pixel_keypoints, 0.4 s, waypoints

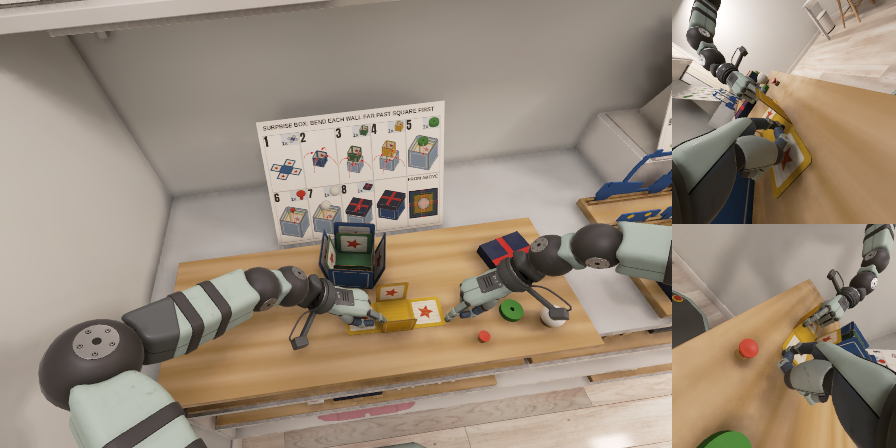R 279 179 711, 5 61 79, -99 10 -2, 0, tips 28 65 80, 24 90 103, 5 33 53, -9 31 49. L 48 204 718, 19 59 78, -98 19 10, 0, tips 28 -66 79, 24 -93 102, 4 -33 53, -8 -32 49. Base. Camera 715, -5 -61 -79

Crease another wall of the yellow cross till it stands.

R654581482637623485628624484t500500500i499504499m500500501r500500500 L513609505517647504526644505t501499500i499503501m500500500r500500501
